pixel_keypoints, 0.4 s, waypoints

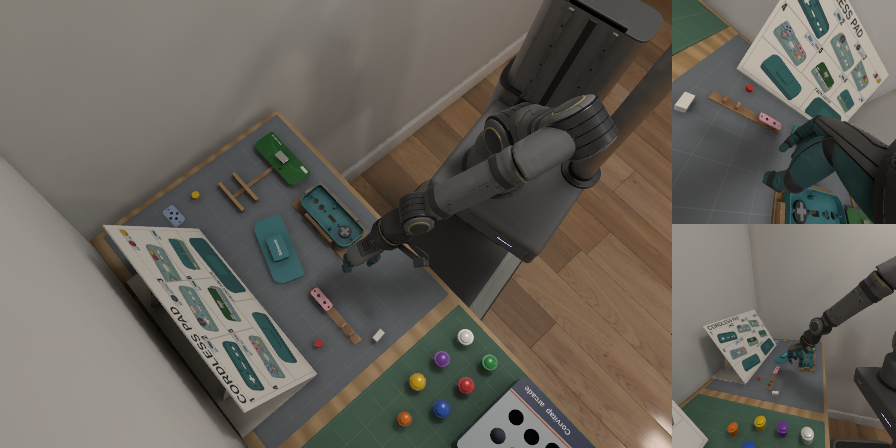R 49 89 1265, -1 36 93, -95 27 -12, 20, tips 12 17 104, 12 62 105, 6 36 62. Base. Camera 1275, 3 -38 -93

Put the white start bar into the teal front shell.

R540595473546625471524614478t500500500i500500500m500500500 B500500500
